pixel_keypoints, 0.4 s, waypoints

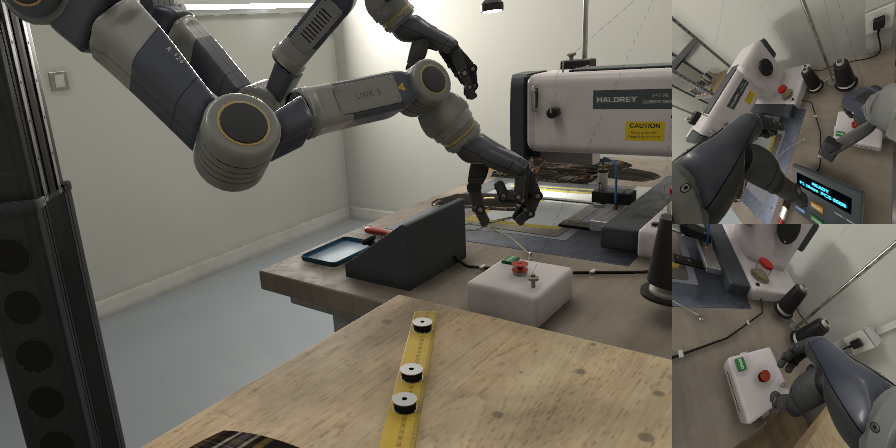R 257 -13 942, 11 95 28, 99 -9 -7, 37, tips 15 21 124, 24 73 125, 6 73 125, -10 40 66, -22 39 60. L 174 -220 1041, 9 96 28, -99 10 -4, 96, tips 15 12 123, 21 -106 124, 4 -106 125, -13 -107 122, -28 -104 102. Camera 1226, -9 -96 -28

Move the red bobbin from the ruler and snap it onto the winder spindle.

R645352495628471495668466495t500500500i500500500m500501500r500500500l500500500 L597198499
